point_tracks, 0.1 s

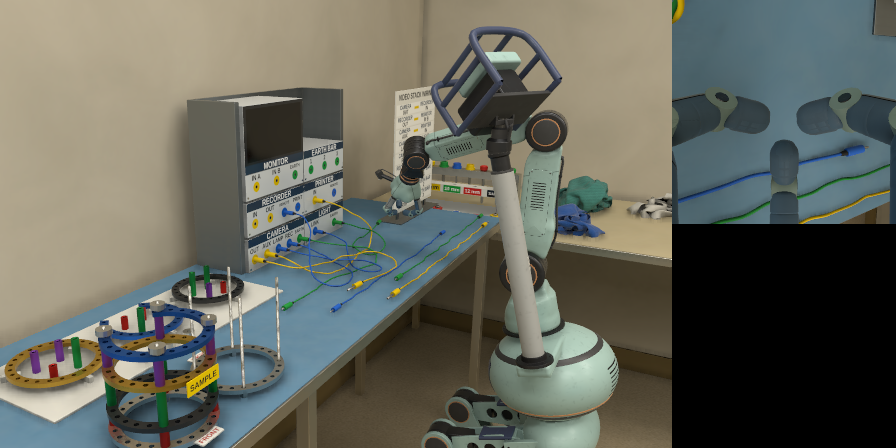R 195 -38 1936, -11 63 77, 84 -35 41, 19, tips 0 -18 133, 15 9 132, -15 9 132. Base. Camera 606, 0 -96 -28
0: (406.0, 184.3, 1.844)
1: (393.0, 212.8, 1.928)
2: (403.2, 208.4, 1.944)
3: (0.000, -0.018, 0.133)
4: (0.015, 0.009, 0.132)
5: (-0.015, 0.009, 0.132)
base: (0.000, 0.000, 0.000)

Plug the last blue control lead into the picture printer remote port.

0: (417.5, 186.2, 1.873)
1: (410.1, 214.0, 1.962)
2: (421.5, 210.0, 1.970)
5: (-0.016, 0.009, 0.132)
